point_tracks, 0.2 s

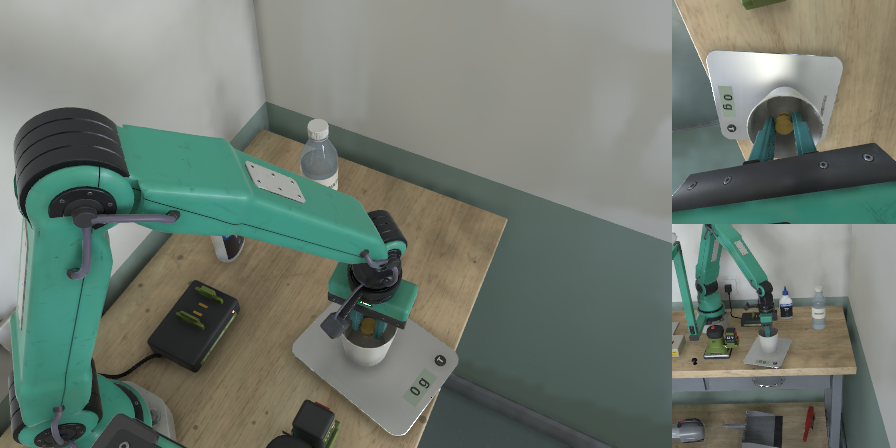R 48 150 812, 0 61 80, -91 -33 24, 24. Camera 828, 0 -60 -80
0: (372.3, 282.5, 0.717)
1: (381.4, 330.2, 0.807)
2: (354.0, 319.3, 0.817)

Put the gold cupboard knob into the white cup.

0: (370.0, 295.9, 0.744)
1: (371.9, 337.7, 0.837)
2: (359.6, 332.7, 0.842)
